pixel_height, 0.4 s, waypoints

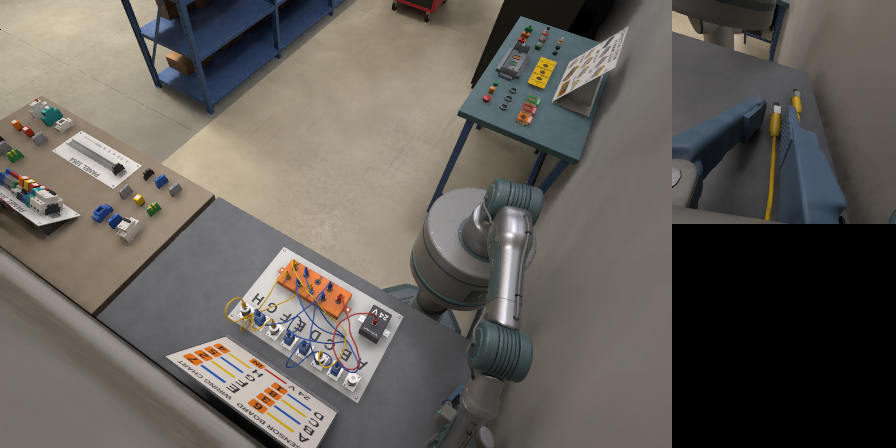R 480 1234 197, 60 43 68, 77 -5 -64, 24. Base. Camera 1254, 4 84 55, 100 -5 0

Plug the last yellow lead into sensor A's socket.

R471396019500499500476 B500500500
